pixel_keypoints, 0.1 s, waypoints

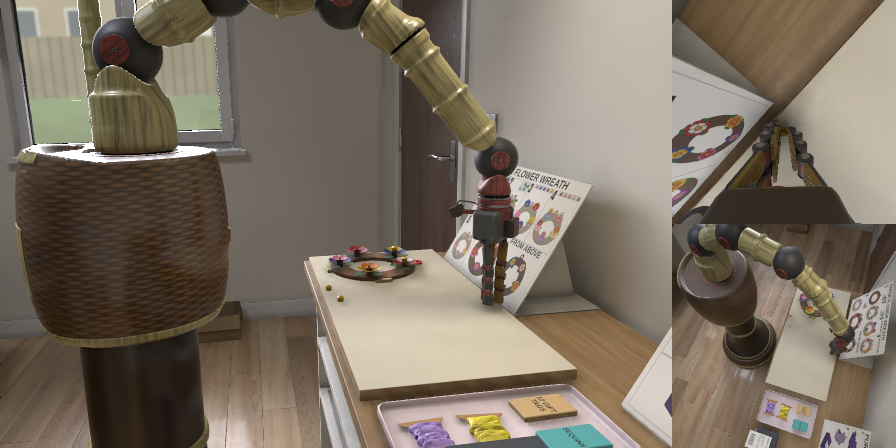R 315 143 1129, 2 97 23, -60 19 -78, 12. Base. Camera 445, -2 -97 -22

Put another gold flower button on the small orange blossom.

R655498494655582493650588497 B500500500
